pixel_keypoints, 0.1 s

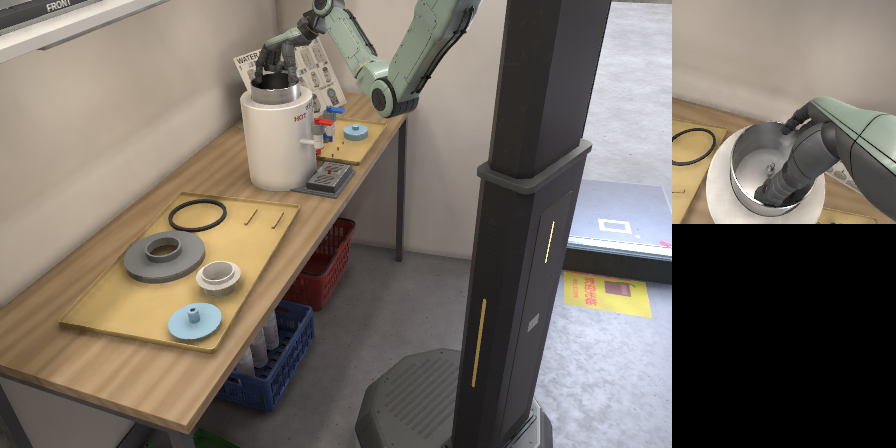R -178 -412 1691, -19 93 31, -85 -31 42, 70, tips 26 -10 148, 26 106 151, 8 52 90, -13 48 80. Base. Camera 1683, -4 -83 -55

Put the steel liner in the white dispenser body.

R445225501455295498423283505t500481493i501517497m500500500r500500500
